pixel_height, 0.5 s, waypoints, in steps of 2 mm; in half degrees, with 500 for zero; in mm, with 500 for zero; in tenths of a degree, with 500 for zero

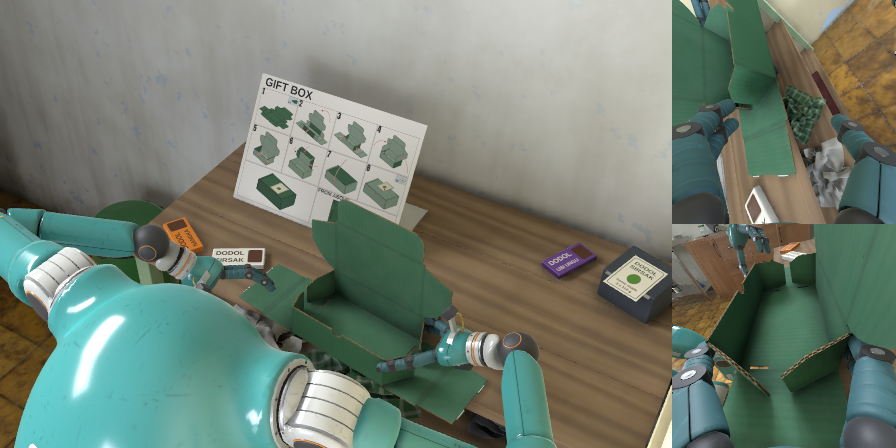R 128 1222 1085, -79 40 46, 54 12 83, 126, tips 0 -84 141, 12 68 148, -12 69 145. L -176 1229 1186, 76 64 -9, -63 69 -36, 106, tips 0 62 145, 12 -61 147, -12 -60 147. Base. Camera 2032, 0 65 76, 100 0 0

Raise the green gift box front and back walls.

R404342404499500500494t500512506i500497501m500482503 L224310386516511482501t500500501i500500500m500500500 B500500500
